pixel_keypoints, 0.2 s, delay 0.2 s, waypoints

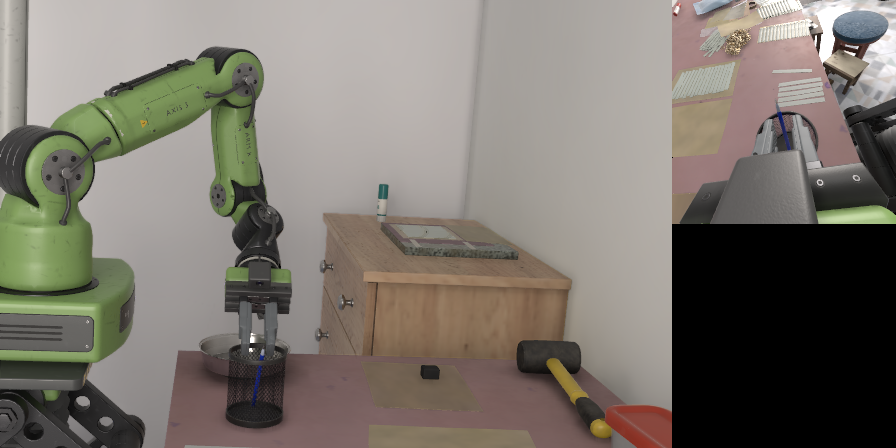R -109 167 1269, 6 71 -70, -99 -5 -13, 24. Camera 493, 7 -98 -17

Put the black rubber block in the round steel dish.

R423570503438665503407663503
